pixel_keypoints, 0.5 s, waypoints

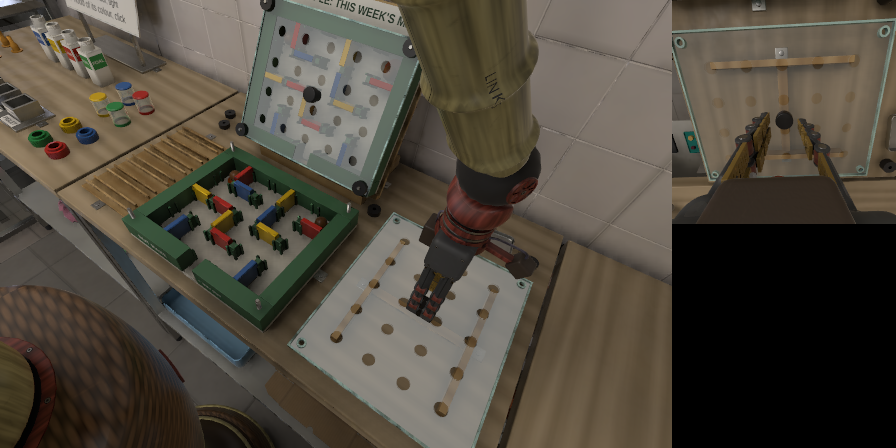R 156 120 579, -6 65 76, 57 -60 56, 45. Base. Camera 1453, 5 -65 -76

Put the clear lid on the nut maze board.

R606555544
